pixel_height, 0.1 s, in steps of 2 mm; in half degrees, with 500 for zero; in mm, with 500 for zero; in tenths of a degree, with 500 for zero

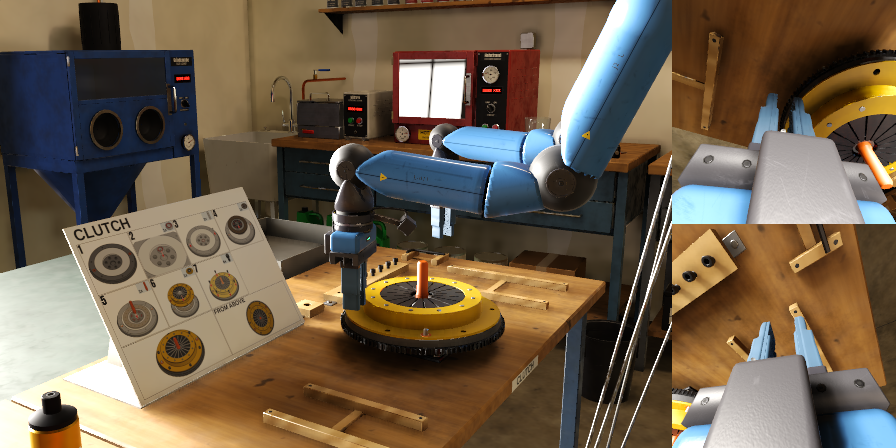R 255 421 1698, 0 100 0, 80 0 61, 26. L 25 398 1141, 0 100 0, 36 0 93, 17. Base. Camera 1343, 0 23 97, 100 1 0

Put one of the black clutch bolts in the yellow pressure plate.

R442230461500500500500 L353299472500500500500 B510500534
